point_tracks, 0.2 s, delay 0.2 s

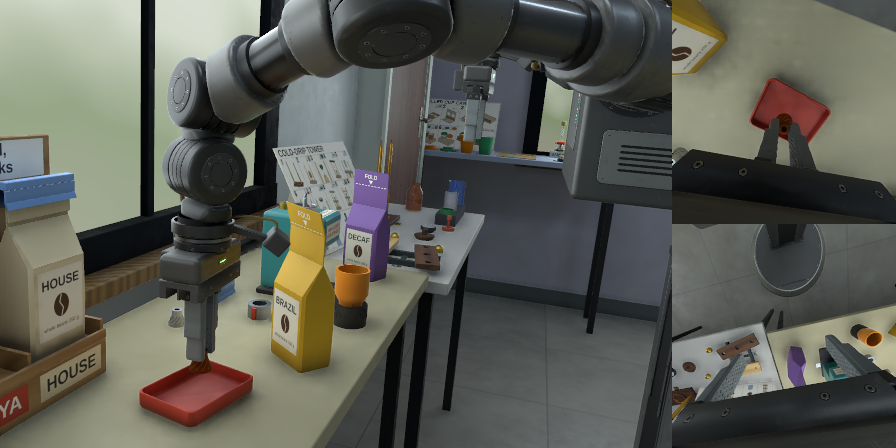R 257 -169 1143, -7 98 21, -31 18 -93, 110. L -158 143 717, -6 98 21, -26 19 -95, 15. Base. Camera 364, 7 -98 -21
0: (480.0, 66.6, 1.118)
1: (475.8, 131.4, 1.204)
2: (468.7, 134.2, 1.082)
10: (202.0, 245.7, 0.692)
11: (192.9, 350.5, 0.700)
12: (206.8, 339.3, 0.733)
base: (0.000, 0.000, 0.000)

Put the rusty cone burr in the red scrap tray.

0: (480.2, 66.6, 1.118)
1: (475.9, 131.4, 1.204)
2: (468.8, 134.2, 1.083)
10: (201.5, 260.5, 0.696)
11: (195.6, 362.0, 0.711)
12: (203.5, 355.2, 0.730)
